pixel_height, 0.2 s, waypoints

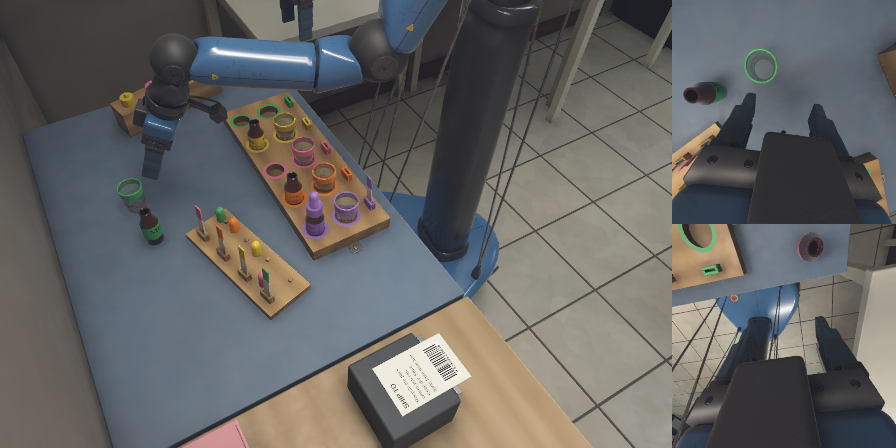R -86 648 1097, 0 100 0, -49 0 87, 75. L -331 694 729, -37 93 1, 1 0 100, 68. Base. Camera 792, 0 77 63, 100 0 0

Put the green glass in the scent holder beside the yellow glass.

R296024143500500501500 L124174085500500496500 B500500500
